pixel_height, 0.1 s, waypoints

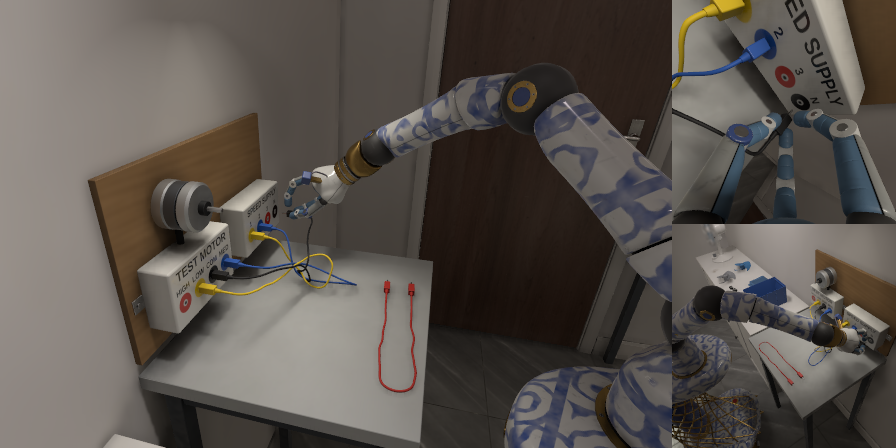R -87 379 866, -72 66 22, -6 -37 93, 16, tips 0 -12 150, 18 11 146, -10 9 150. Camera 505, 1 43 90, 100 -2 0

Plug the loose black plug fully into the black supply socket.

R290207128501499503485t500508497i500500500m511487493
